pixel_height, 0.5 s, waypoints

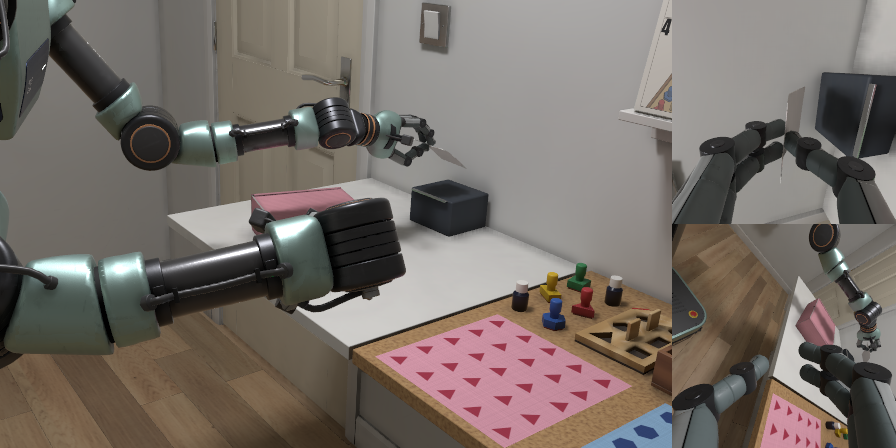R -33 353 811, -26 45 85, 38 -77 52, 27, tips 0 -23 145, 12 21 147, -12 22 147. L 185 375 1471, 77 28 58, -22 96 -16, 0, tips 0 7 144, 12 -6 146, -12 -7 146. Base. Camera 561, 1 35 94, 100 -3 0

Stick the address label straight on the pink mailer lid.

R294262209500500500501t500499499i500500500m500500500 L422141189t500495497i500506497m500504498 B426494500
